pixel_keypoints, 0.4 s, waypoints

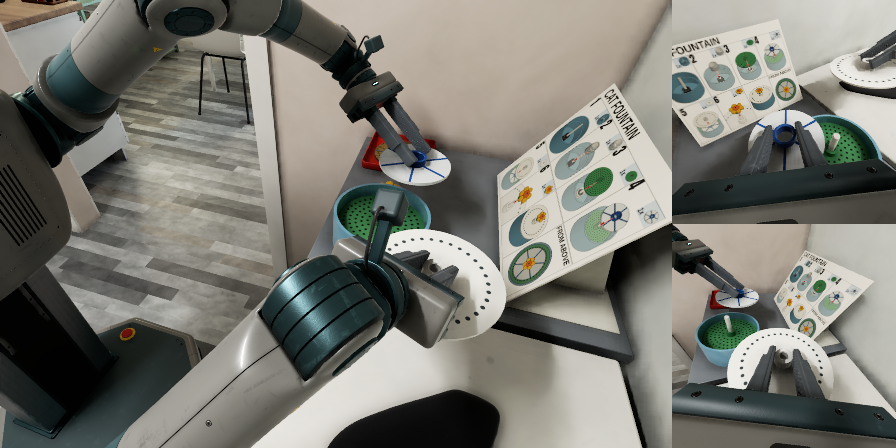R 130 57 495, 54 -4 84, 76 45 -47, 31. L 156 -136 729, 61 79 0, -65 50 -57, 41. Base. Camera 552, 3 -74 -67

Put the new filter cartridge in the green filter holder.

R561586500590557486603569515 L515342436547429438563411433 B500500500
